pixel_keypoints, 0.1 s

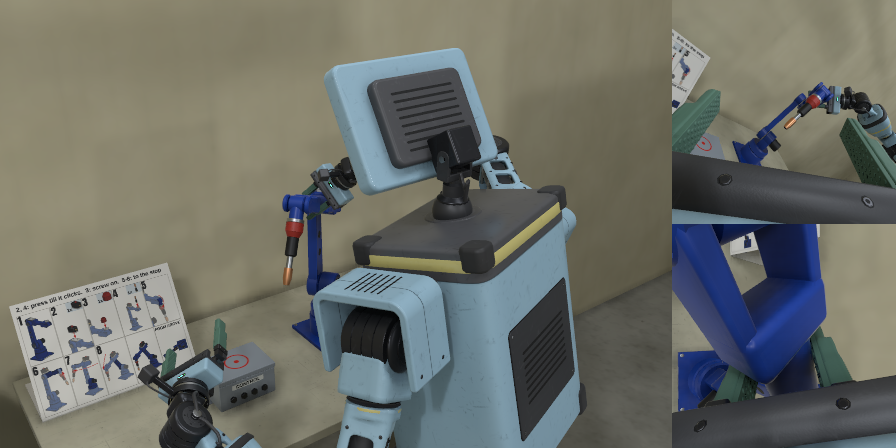R -78 -43 1815, -71 55 44, -56 -82 13, 42. L -265 222 1310, -9 -56 82, 82 -51 -26, 110. Base. Camera 1133, -1 -92 -39

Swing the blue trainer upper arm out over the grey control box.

R491433500466481506457457508 L353744501385648501333696501 B500500500
